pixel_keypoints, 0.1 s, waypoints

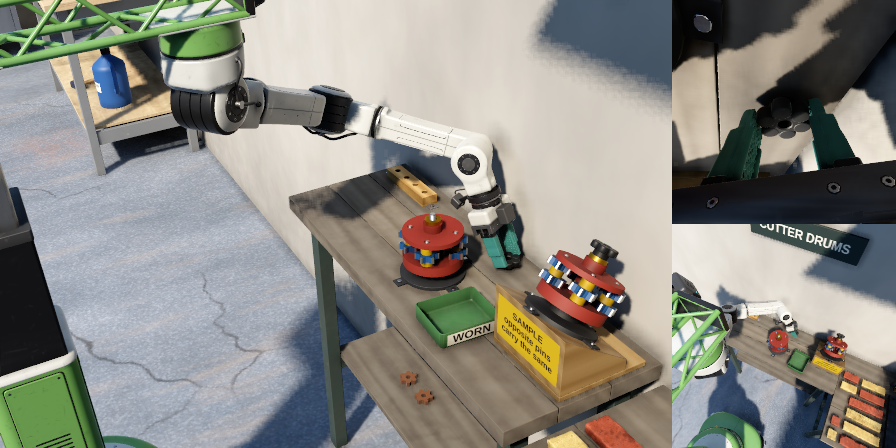R 360 68 1700, 37 90 24, 64 -44 64, 45. Base. Camera 990, -7 -85 -52

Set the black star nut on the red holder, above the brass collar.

R649440485660527487674509483 B500500500
